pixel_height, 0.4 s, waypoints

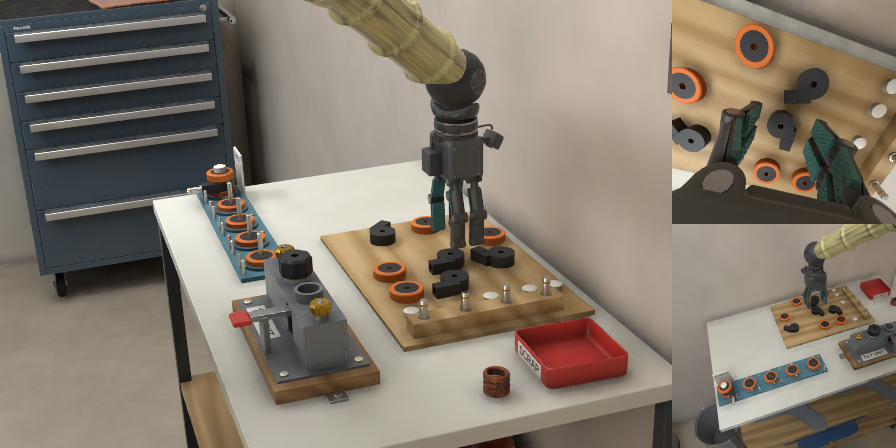R 148 618 1480, 0 100 0, 29 0 -96, 66. Camera 686, -2 38 93, 100 6 0

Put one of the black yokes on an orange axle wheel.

R456250030500501500500
